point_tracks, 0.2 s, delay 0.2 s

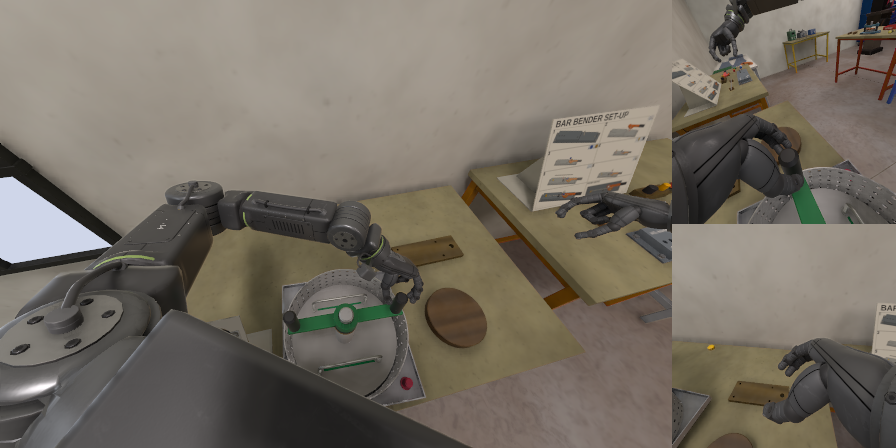R 494 -2 467, -64 49 59, -2 -78 62, 45, tips 12 11 105, 20 68 105, 5 68 105, -8 34 55, -18 33 50. L 135 155 469, 8 90 42, -99 13 -11, 34, tips 13 -16 104, 20 -63 106, 5 -63 106, -9 -34 55, -18 -33 50. Base. Head 21 52. Camera 724, 0 -62 -78
0: (657.4, 189.0, 0.396)
1: (582.5, 234.9, 0.447)
2: (561.4, 210.7, 0.488)
3: (0.012, 0.011, 0.105)
4: (0.020, 0.068, 0.105)
5: (0.005, 0.068, 0.105)
6: (-0.008, 0.034, 0.055)
7: (-0.018, 0.033, 0.050)
10: (402.3, 247.7, 0.419)
11: (387.0, 299.2, 0.466)
12: (411.8, 294.8, 0.472)
13: (0.013, -0.016, 0.104)
14: (0.020, -0.063, 0.106)
15: (0.005, -0.063, 0.106)
16: (-0.009, -0.034, 0.055)
17: (-0.018, -0.033, 0.050)
base: (0.000, 0.000, 0.000)
head: (0.367, 0.899)

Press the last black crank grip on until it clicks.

0: (657.4, 189.0, 0.396)
1: (582.4, 234.8, 0.448)
2: (561.5, 210.8, 0.487)
3: (0.012, 0.012, 0.104)
7: (-0.018, 0.033, 0.049)
10: (410.0, 246.7, 0.383)
11: (390.9, 295.7, 0.446)
12: (413.8, 291.6, 0.451)
13: (0.013, -0.019, 0.104)
14: (0.019, -0.058, 0.106)
15: (0.005, -0.059, 0.105)
head: (0.365, 0.899)
